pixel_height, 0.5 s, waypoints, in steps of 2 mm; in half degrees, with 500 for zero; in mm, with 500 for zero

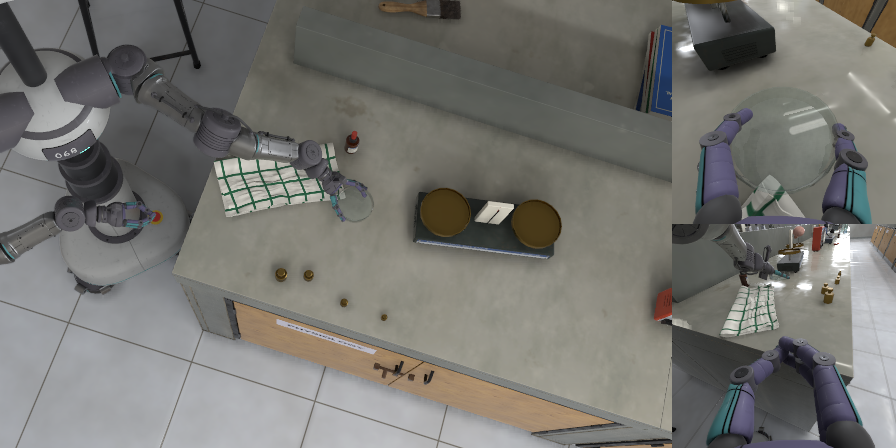R -273 1657 531, 94 31 11, 12 0 -99, 0, tips 0 -2 96, 8 1 97, -8 2 96. L 193 1730 599, 71 50 -49, -60 8 -79, 75, tips 0 46 97, 8 -31 99, -8 -49 96. Camera 2622, 8 95 30, 100 -9 0

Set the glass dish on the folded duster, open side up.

R149214482t500504498i500496498m500497499 L311183451499514500479t500484501i500504499m500519503
